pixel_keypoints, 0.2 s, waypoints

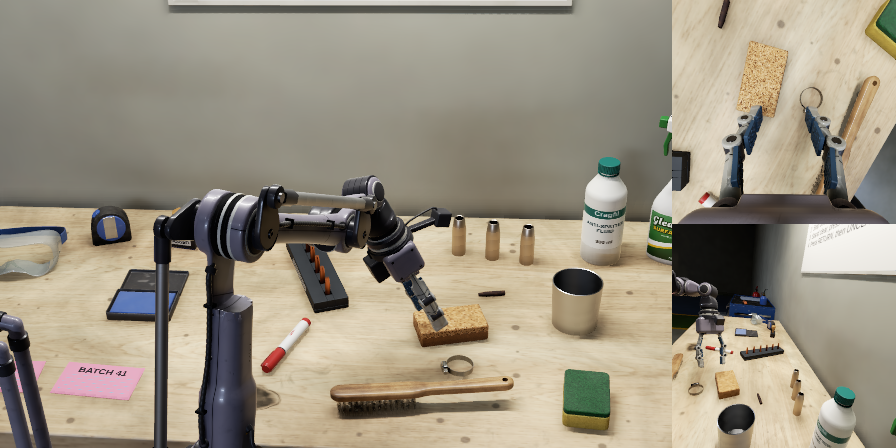R 142 132 1639, 44 73 52, 34 40 -85, 56. Camera 1045, -4 -86 -52

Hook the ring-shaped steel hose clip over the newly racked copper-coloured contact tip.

R586578483601642486624681487
